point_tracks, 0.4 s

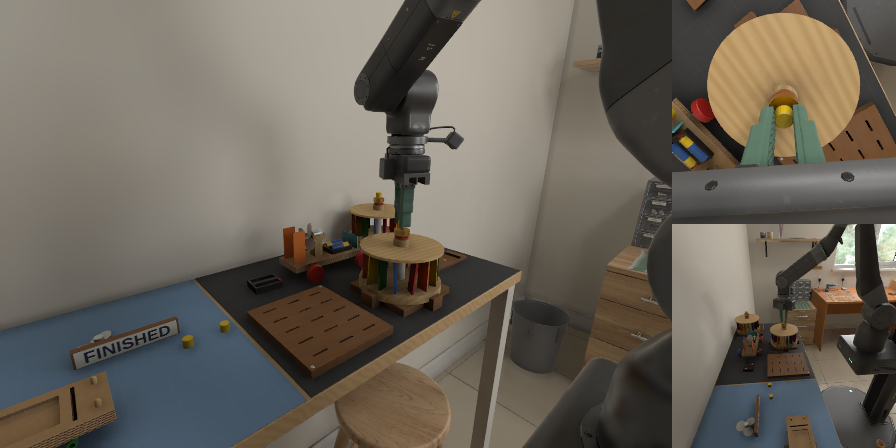R 126 -10 634, 0 96 28, 17 27 -95, 15. Base. Camera 1117, 0 -96 -28
0: (405.2, 153.1, 0.601)
1: (398.5, 215.4, 0.651)
2: (405.1, 220.2, 0.618)
base: (0.000, 0.000, 0.000)

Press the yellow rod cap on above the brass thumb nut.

0: (405.2, 153.5, 0.601)
1: (397.2, 214.8, 0.658)
2: (406.7, 221.7, 0.610)
